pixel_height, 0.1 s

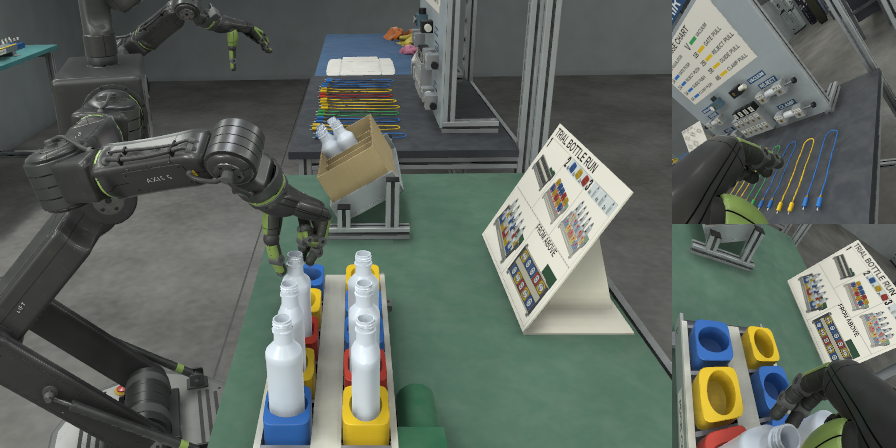R -70 439 897, 0 100 1, 68 -1 74, 33, tips 15 22 124, 24 71 126, 6 70 125, -10 43 60, -21 39 54. L -243 316 1932, 26 95 17, -79 32 -52, 96, tips 15 12 123, 21 -106 124, 4 -106 125, -13 -107 122, -28 -104 102. Base. Camera 654, -1 39 92, 100 2 0

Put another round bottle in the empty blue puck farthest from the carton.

R293257219500500500499t500501500i499500500m501500500r500497504l500500502 L250057337500500500500 B500500500
